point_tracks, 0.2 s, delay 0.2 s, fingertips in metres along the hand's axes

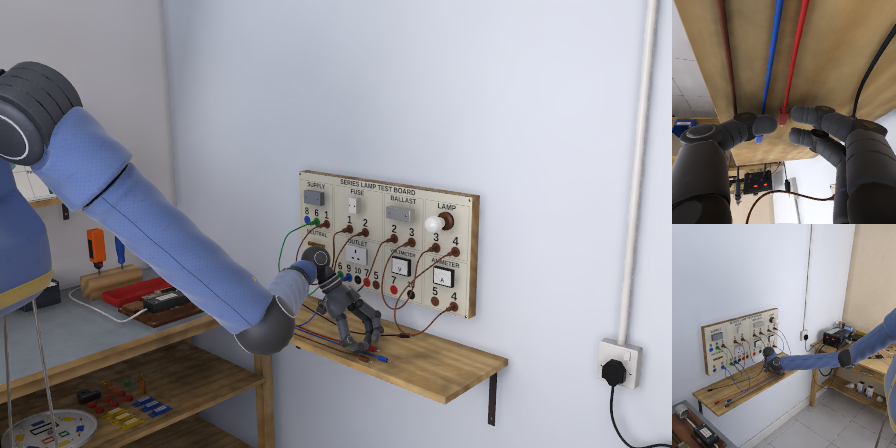R 88 317 1824, 53 84 4, 53 -37 76, 14, tips 0 -19 159, 15 17 160, -15 17 160. Base. Camera 1577, -1 -97 -24
0: (344.2, 305.6, 1.818)
1: (365.5, 347.4, 1.811)
2: (371.9, 340.8, 1.837)
3 thumb: (0.000, -0.019, 0.159)
4 index: (0.015, 0.017, 0.160)
5 middle: (-0.015, 0.017, 0.160)
base: (0.000, 0.000, 0.000)

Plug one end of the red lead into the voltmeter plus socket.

0: (344.0, 307.4, 1.820)
1: (365.5, 349.0, 1.812)
2: (371.8, 342.4, 1.838)
